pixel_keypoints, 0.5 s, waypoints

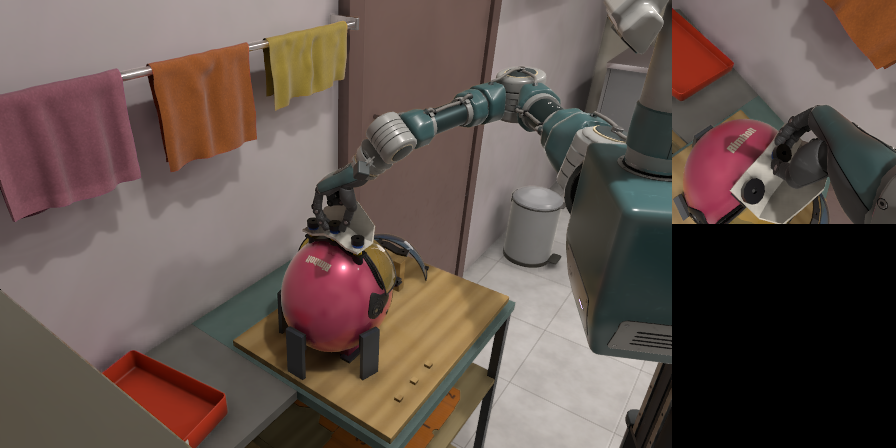R -2 0 1098, 0 87 50, -92 -20 34, 18, tips 16 31 124, 24 63 125, 6 65 125, -10 40 60, -21 40 55. Base. Camera 1639, 0 -87 -50

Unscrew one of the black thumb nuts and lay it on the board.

R498417501504496511492499491t499505498i499497499m500496498r499502496l500501497 B500500500
